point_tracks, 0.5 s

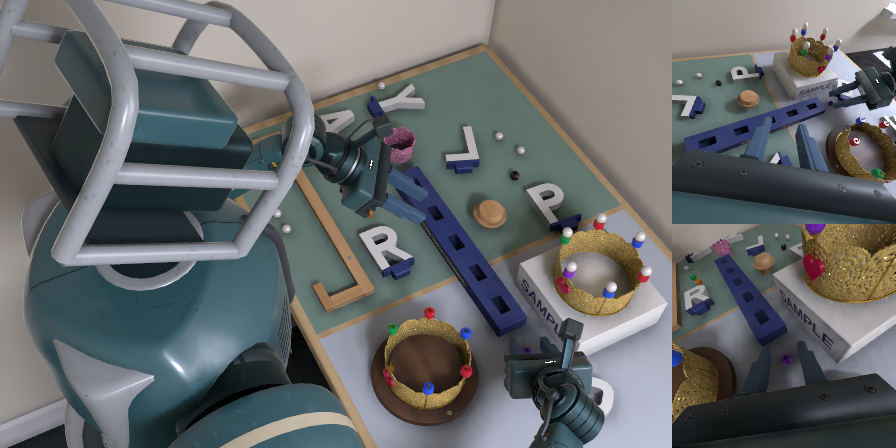R 289 183 1255, -4 -27 96, 100 -4 2, 37. L 123 -30 1276, 81 43 40, -14 80 -59, 34. Base. Camera 1145, -1 -60 -80
0: (551.3, 381.9, 1.140)
1: (509.6, 346.5, 1.255)
2: (547.3, 344.7, 1.256)
10: (352.8, 167.1, 1.227)
11: (414.5, 217.8, 1.259)
12: (417.3, 189.7, 1.292)
base: (0.000, 0.000, 0.000)

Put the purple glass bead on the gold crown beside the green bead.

0: (549.1, 386.1, 1.150)
1: (508.1, 350.6, 1.265)
2: (545.5, 348.8, 1.266)
